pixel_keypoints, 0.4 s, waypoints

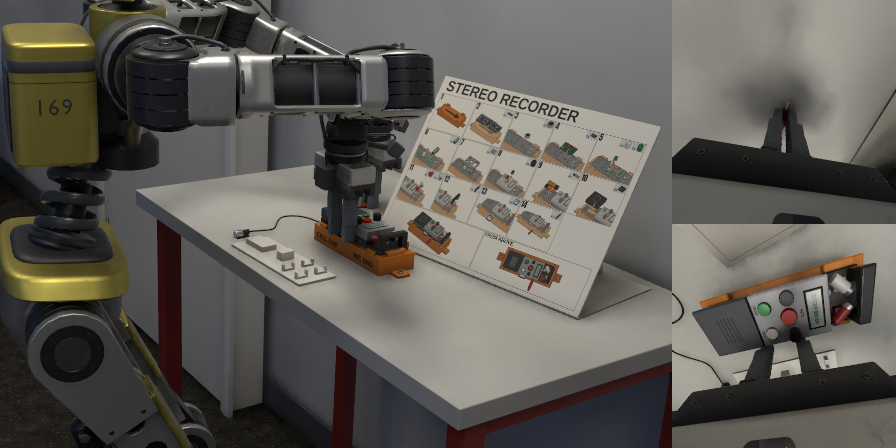R 8 11 1702, -5 94 34, 52 31 -79, 31. L 63 -42 1960, -4 94 33, 61 29 -74, 7. Base. Camera 615, 4 -94 -33

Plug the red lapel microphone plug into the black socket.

R505394497 L535352495535448497528445494 B500500500
